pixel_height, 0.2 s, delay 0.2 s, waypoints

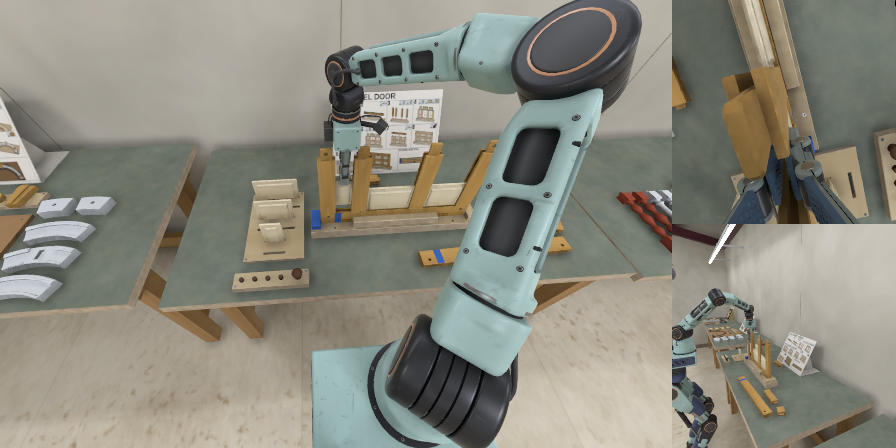R 23 498 549, 0 100 1, 8 1 -100, 6. Base. Camera 727, 0 79 61, 100 0 0

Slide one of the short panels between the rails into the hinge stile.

R343183201500500501494 B500500500
